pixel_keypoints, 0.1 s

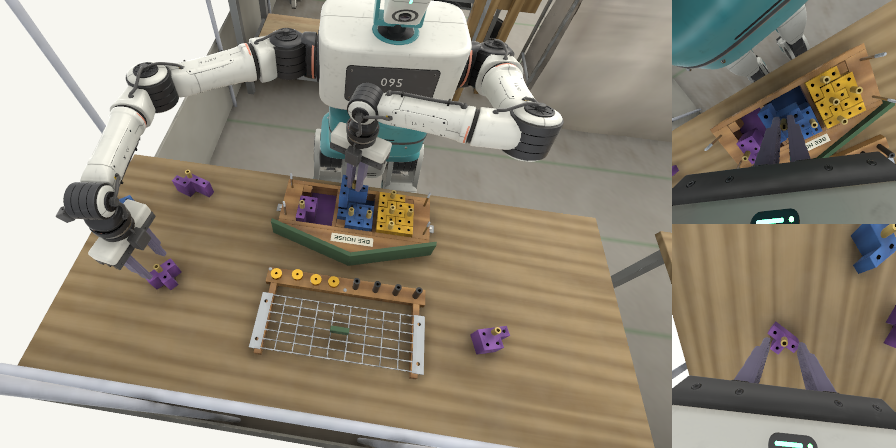R -424 90 834, -4 50 87, 29 -82 49, 50. L 49 -103 926, -4 50 86, 88 43 -21, 13. Base. Camera 878, 4 -50 -87

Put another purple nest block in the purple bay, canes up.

R295524514313573519325546507 L522393503522441504514437501 B500500500
